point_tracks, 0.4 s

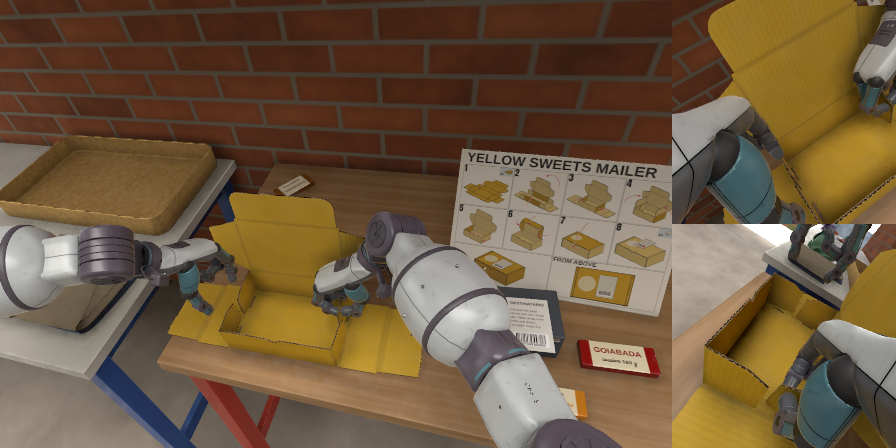R 13 191 947, 11 76 64, -96 -10 28, 0, tips 25 49 132, 27 68 136, 9 57 76. L -241 138 911, 27 73 62, -43 67 -60, 41, tips 21 -16 153, 21 -100 155, 9 -54 93. Base. Camera 835, -12 -71 -69
0: (335.1, 274.0, 0.869)
1: (345.5, 313.1, 0.944)
2: (336.6, 311.6, 0.950)
3: (0.025, 0.049, 0.132)
4: (0.027, 0.068, 0.136)
5: (0.009, 0.057, 0.076)
10: (190.4, 249.2, 0.837)
11: (209.2, 301.3, 0.893)
12: (226.8, 278.6, 0.930)
13: (0.021, -0.016, 0.153)
14: (0.021, -0.100, 0.155)
15: (0.009, -0.054, 0.093)
base: (0.000, 0.000, 0.000)

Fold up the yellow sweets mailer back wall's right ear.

0: (336.7, 276.3, 0.878)
1: (346.2, 315.7, 0.951)
2: (337.3, 314.2, 0.956)
3: (0.027, 0.065, 0.123)
4: (0.031, 0.052, 0.125)
5: (0.009, 0.056, 0.078)
10: (130.4, 255.2, 0.856)
11: (162.6, 307.5, 0.892)
12: (181.3, 284.4, 0.931)
14: (0.021, -0.101, 0.155)
